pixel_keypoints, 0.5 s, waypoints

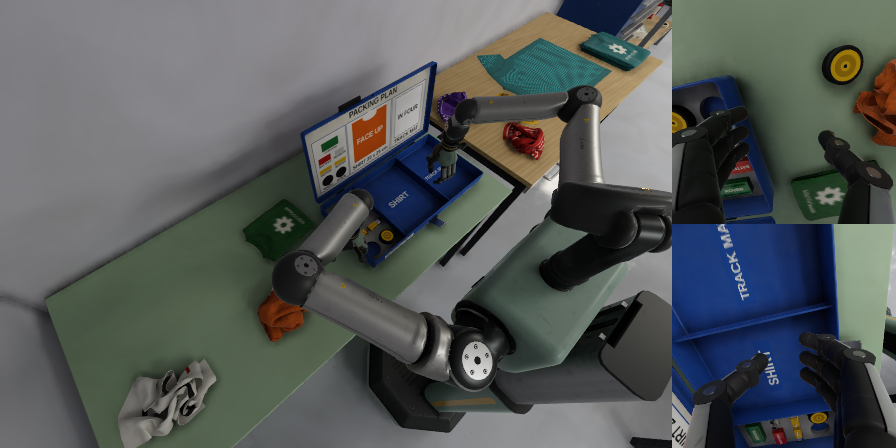R 394 -197 1193, -2 53 85, 53 72 -44, 34, tips 0 -27 145, 23 25 147, 0 25 147, -23 25 147. L 35 100 1034, -4 51 86, -91 33 -24, 79, tips 0 49 145, 23 -48 147, 0 -48 147, -23 -47 147. Base. Camera 1053, 3 -52 -85

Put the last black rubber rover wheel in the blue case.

R608391500595419498602430502t500500500i500500500m500499500r500499500 L504544485493586473510549498t500500500i500500500m500500500r500500500 B500500500
